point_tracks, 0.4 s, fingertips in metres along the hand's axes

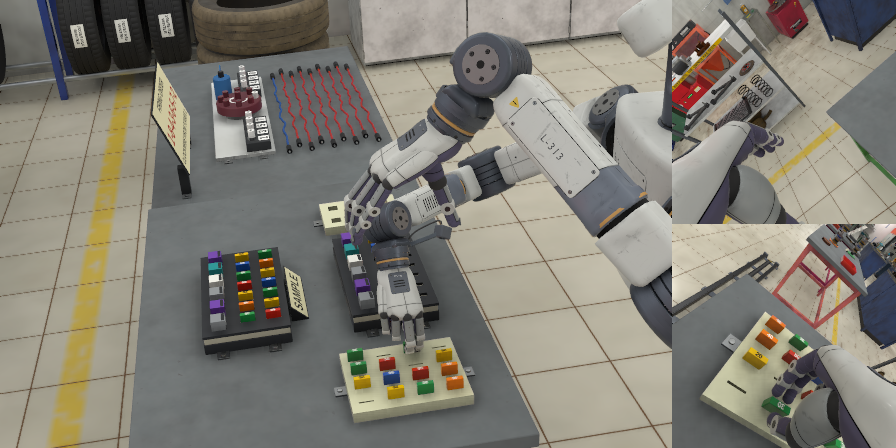R 137 213 1700, 8 87 49, 14 47 -87, 16, tips 15 31 124, 23 62 126, 6 62 125, -10 40 66, -21 39 59. L 84 -2 1129, 8 87 49, 100 -9 -2, 96, tips 15 12 123, 21 -106 124, 4 -106 125, -13 -107 122, -28 -104 102. Base. Camera 1922, -8 -87 -49
0: (406.8, 284.8, 1.642)
1: (407.8, 334.0, 1.716)
2: (411.9, 345.6, 1.684)
3 thumb: (0.015, 0.031, 0.124)
4 index: (0.023, 0.062, 0.126)
5 middle: (0.006, 0.062, 0.125)
6 ring: (-0.010, 0.040, 0.066)
7 little: (-0.021, 0.039, 0.059)
10: (399.0, 130.5, 1.070)
11: (451.6, 217.1, 1.128)
12: (356.3, 225.3, 1.130)
13 thumb: (0.015, 0.012, 0.123)
14 index: (0.021, -0.106, 0.124)
15 middle: (0.004, -0.106, 0.125)
16 ring: (-0.013, -0.107, 0.122)
17 little: (-0.028, -0.104, 0.102)
base: (0.000, 0.000, 0.000)

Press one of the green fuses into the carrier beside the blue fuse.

0: (406.9, 284.7, 1.642)
1: (408.6, 336.1, 1.710)
2: (411.1, 343.3, 1.690)
3 thumb: (0.015, 0.038, 0.124)
4 index: (0.023, 0.052, 0.125)
5 middle: (0.006, 0.056, 0.125)
7 little: (-0.021, 0.038, 0.058)
